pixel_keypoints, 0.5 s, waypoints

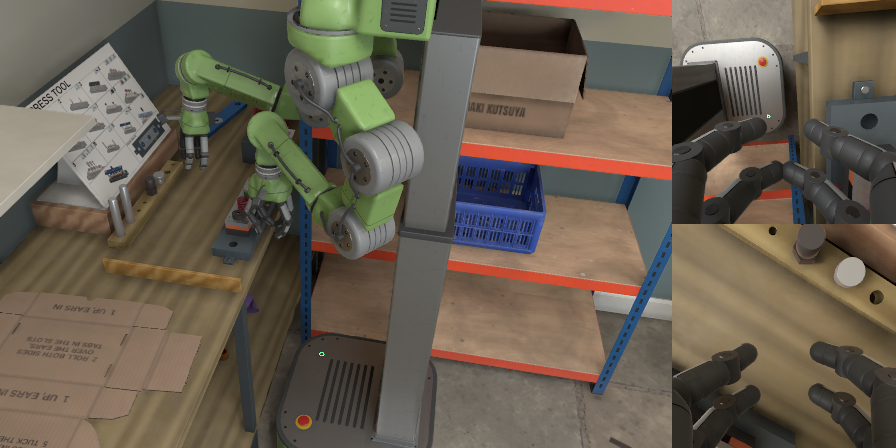R -376 -169 1597, -16 81 56, -37 -58 73, 38, tips 18 -27 147, 18 27 146, -18 27 147, -18 -27 147. L -148 6 1407, -3 79 62, -96 -20 20, 26, tips 18 21 147, 18 -21 147, -18 -6 146, -18 5 146. Base. Camera 985, 3 -79 -62

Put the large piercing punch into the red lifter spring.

R330347534331415532328397535t500500500i500500500m500500500r500500500 L434439500424500501446507500t500500500i500500500m500511495r500489495 B500500500
